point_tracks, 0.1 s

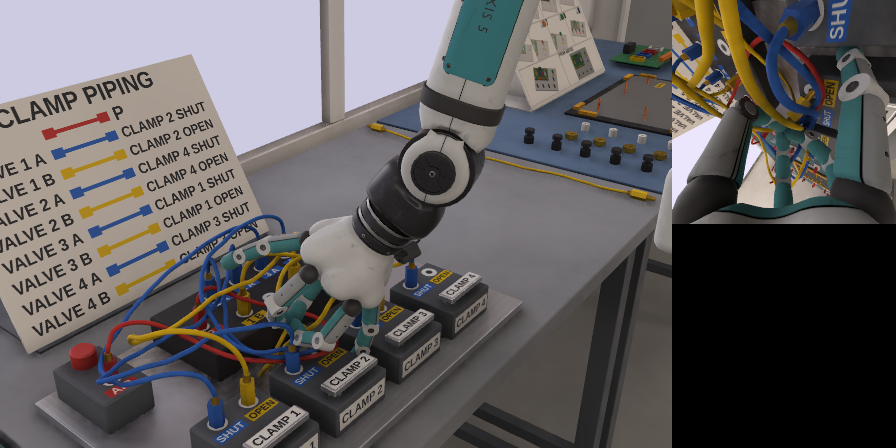R -51 108 825, -59 66 47, -20 44 -87, 1, tips 0 -8 134, 89 -29 146, 4 7 133, -7 7 134, -89 -29 145. Base. Camera 558, -1 -89 -45
0: (355.2, 251.9, 0.769)
1: (290.3, 317.7, 0.834)
2: (285.3, 328.6, 0.816)
3: (0.000, -0.008, 0.134)
4: (0.089, -0.029, 0.146)
5: (0.004, 0.007, 0.133)
6: (-0.007, 0.007, 0.134)
7: (-0.089, -0.029, 0.145)
base: (0.000, 0.000, 0.000)

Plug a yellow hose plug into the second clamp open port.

0: (357.3, 255.7, 0.769)
1: (293.3, 320.0, 0.836)
2: (287.9, 330.3, 0.819)
3: (0.000, -0.002, 0.129)
5: (0.002, 0.002, 0.129)
6: (-0.001, 0.002, 0.129)
7: (-0.089, -0.029, 0.146)
